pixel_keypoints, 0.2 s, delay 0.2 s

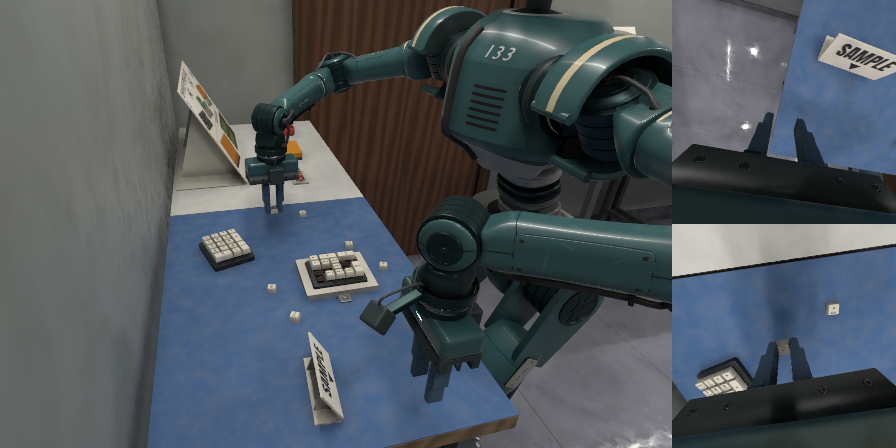R -146 -39 1042, -3 87 50, 93 -16 33, 17. L 111 189 544, -3 86 50, -26 -49 83, 30. Base. Camera 540, 3 -87 -50

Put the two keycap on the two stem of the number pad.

R463420420460500418468492429 L603616500 B500500500
